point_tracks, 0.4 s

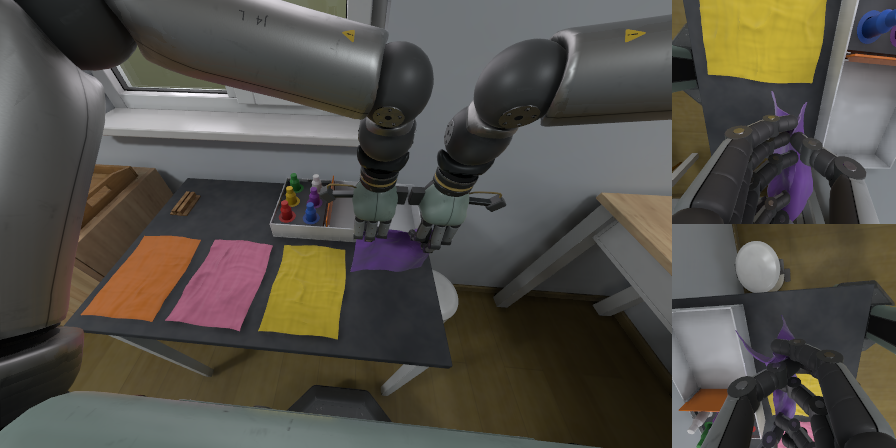R 186 26 490, 0 61 79, -8 79 -61, 0, tips 0 8 139, 23 -4 141, 0 20 146, -23 -9 142. L 69 19 498, 0 62 79, 9 -79 61, 0, tips 0 16 143, 23 5 141, 0 0 145, -23 11 141. Base. Head 5 48. Camera 570, 0 -67 -75
0: (444.1, 195.0, 0.395)
1: (422.5, 231.4, 0.496)
2: (423.9, 239.2, 0.484)
3: (0.000, 0.008, 0.139)
4: (0.023, -0.004, 0.141)
5: (0.000, 0.020, 0.146)
6: (-0.023, -0.009, 0.142)
10: (374.6, 191.4, 0.403)
11: (367.3, 228.1, 0.504)
12: (367.3, 235.6, 0.492)
13: (0.000, 0.016, 0.143)
14: (0.023, 0.005, 0.141)
15: (0.000, 0.000, 0.145)
16: (-0.023, 0.011, 0.141)
base: (0.000, 0.000, 0.000)
head: (0.086, 0.838)

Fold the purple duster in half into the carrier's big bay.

0: (443.0, 190.0, 0.393)
1: (421.7, 227.0, 0.495)
2: (423.2, 234.8, 0.483)
3: (0.000, 0.020, 0.131)
5: (0.000, 0.005, 0.141)
6: (-0.023, -0.013, 0.140)
10: (373.8, 186.7, 0.401)
11: (366.5, 224.1, 0.503)
12: (366.5, 231.6, 0.491)
13: (0.000, -0.002, 0.133)
15: (0.000, 0.013, 0.139)
16: (-0.023, 0.013, 0.140)
